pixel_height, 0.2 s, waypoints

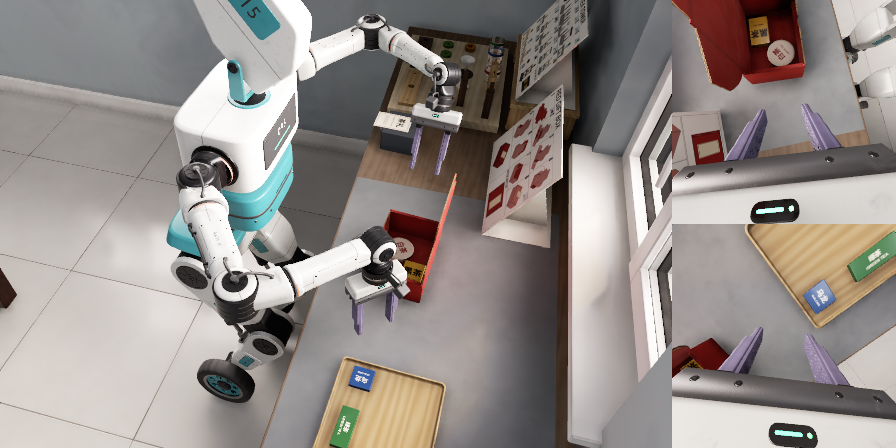R 107 1197 793, 3 100 -6, -90 0 -44, 72. L 266 1138 1267, -14 91 -40, -94 0 33, 60. Base. Camera 1298, 1 74 68, 100 -2 0

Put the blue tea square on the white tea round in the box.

R368344082499547501500 L424166159500500500500 B500500500
